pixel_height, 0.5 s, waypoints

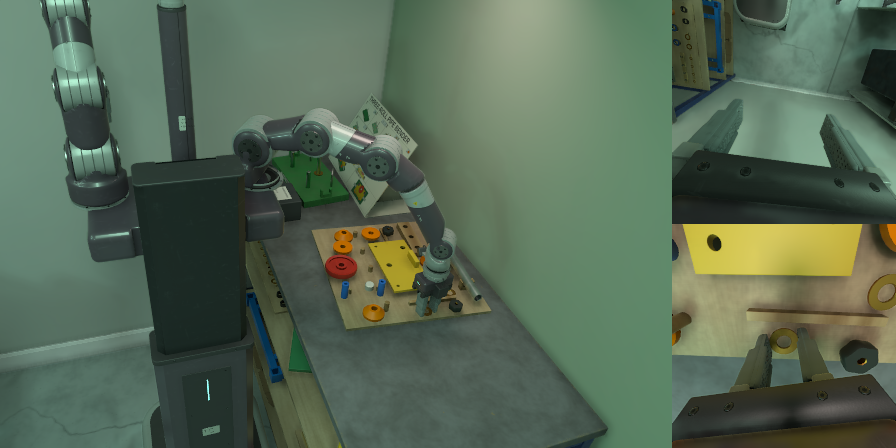R 333 1060 1125, 0 100 0, 89 0 46, 33. L -622 715 1430, 0 100 0, -95 0 -33, 94. Base. Camera 1082, 5 58 81, 100 -8 0

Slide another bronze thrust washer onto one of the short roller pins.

R418285065499485500467 L087117367500500500500 B500500501
